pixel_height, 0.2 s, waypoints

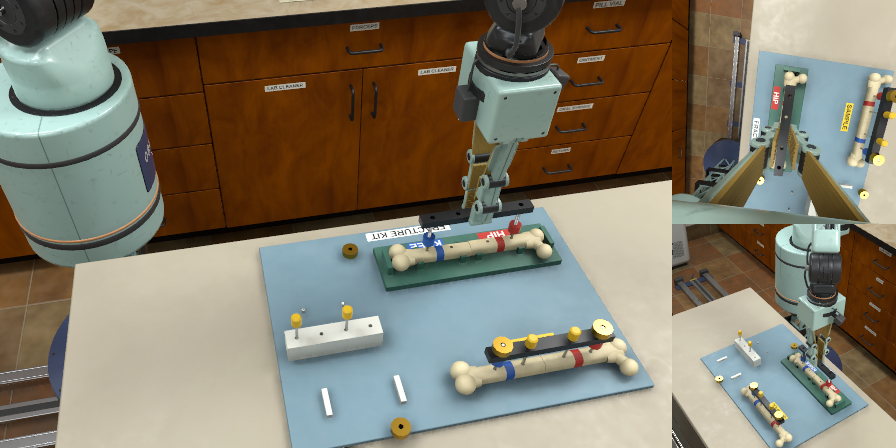R 217 648 684, 0 100 0, 20 0 -98, 17. Base. Camera 775, 1 71 70, 100 -1 0

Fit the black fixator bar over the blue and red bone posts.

R476211113500500500493 B501500500
